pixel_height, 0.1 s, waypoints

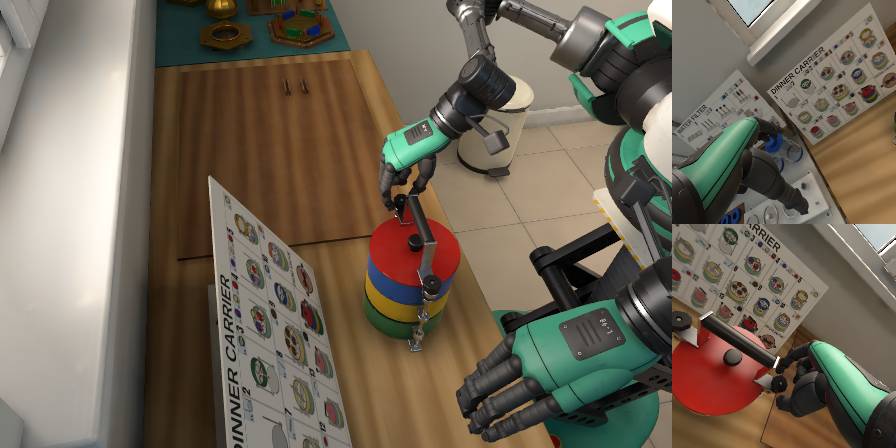R 122 615 617, 1 100 -2, -99 0 -17, 15, tips 5 26 125, 25 68 126, 6 44 71, -10 40 63, -22 41 57. L 195 487 232, 0 100 0, 98 0 18, 96, tips 15 12 123, 21 -106 124, 4 -106 125, -13 -107 122, -28 -104 102. Base. Camera 802, 2 74 67, 100 -2 0

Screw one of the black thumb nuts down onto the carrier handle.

R402196188500500500485t497513499i503488498m500500499r500500500l501500499 L525387315 B500500500
